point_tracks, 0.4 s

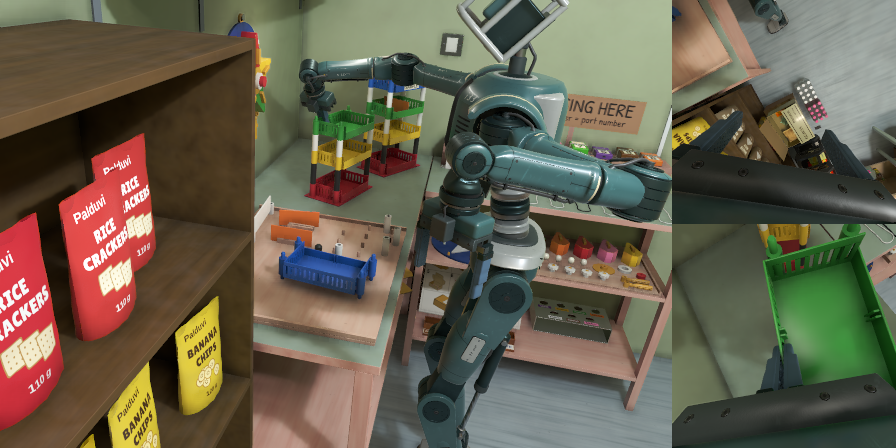R -39 -352 1951, 22 62 76, 84 27 -46, 2. L 186 84 955, -8 90 43, 63 37 -68, 110. Base. Camera 1580, 7 -90 -42
0: (315.1, 92.6, 1.860)
1: (320.9, 119.7, 1.956)
2: (326.4, 120.9, 1.946)
10: (457.9, 207.8, 0.904)
11: (477.0, 290.7, 0.911)
12: (417.5, 257.0, 0.999)
base: (0.000, 0.000, 0.000)

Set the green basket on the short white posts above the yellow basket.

0: (315.1, 93.0, 1.862)
1: (319.3, 119.9, 1.960)
2: (328.0, 121.8, 1.944)
10: (457.6, 207.3, 0.905)
11: (476.8, 290.3, 0.912)
12: (417.3, 256.6, 1.000)
